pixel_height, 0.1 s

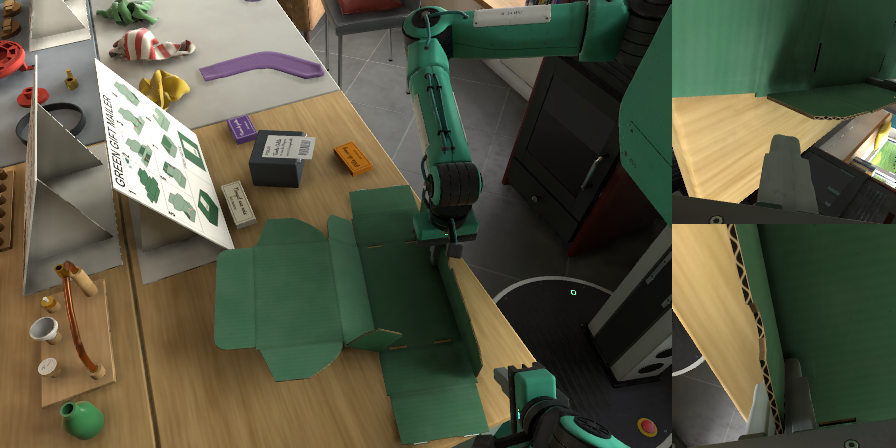R 180 781 558, 0 100 -1, -99 0 -13, 3. L 243 745 297, -11 66 74, -9 -75 66, 0. Base. Camera 798, -2 77 64, 100 3 0

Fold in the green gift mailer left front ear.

R437258012502500499498 L486361053500500500501 B500500500
